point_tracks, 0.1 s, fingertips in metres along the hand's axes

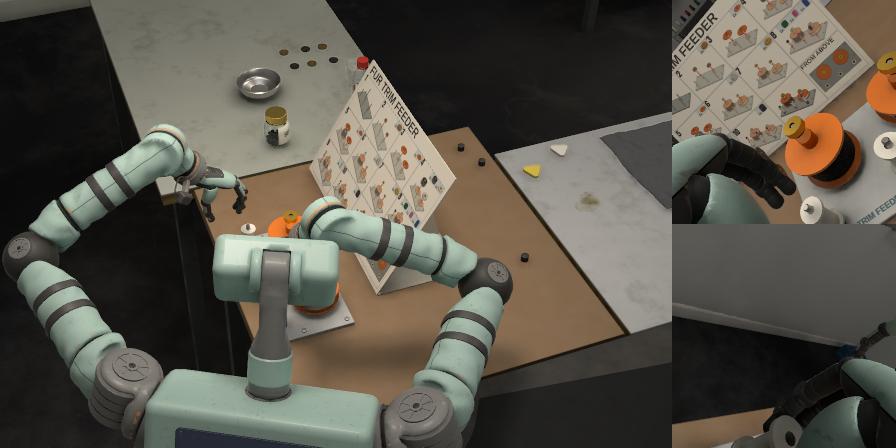R -101 101 1799, 0 73 68, -84 -37 39, 13, tips 13 25 104, 18 51 105, 4 50 105. L -209 -23 1900, 0 74 68, -87 33 -36, 41, tips 13 -13 105, 18 -66 105, 4 -66 105. Base. Camera 1428, 0 -73 -68
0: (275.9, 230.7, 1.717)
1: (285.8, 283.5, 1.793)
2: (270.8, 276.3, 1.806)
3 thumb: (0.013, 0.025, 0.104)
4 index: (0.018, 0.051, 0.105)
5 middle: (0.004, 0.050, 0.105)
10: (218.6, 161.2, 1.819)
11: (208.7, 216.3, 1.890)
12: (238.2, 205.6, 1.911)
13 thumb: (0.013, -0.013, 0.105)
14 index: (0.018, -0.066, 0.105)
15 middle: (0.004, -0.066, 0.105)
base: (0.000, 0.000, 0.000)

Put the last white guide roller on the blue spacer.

0: (275.9, 232.7, 1.721)
1: (282.9, 284.0, 1.798)
2: (273.7, 279.5, 1.806)
3 thumb: (0.014, 0.033, 0.102)
4 index: (0.018, 0.044, 0.103)
5 middle: (0.004, 0.049, 0.105)
10: (218.7, 161.3, 1.819)
11: (208.7, 216.3, 1.890)
12: (238.2, 205.7, 1.912)
13 thumb: (0.013, -0.012, 0.105)
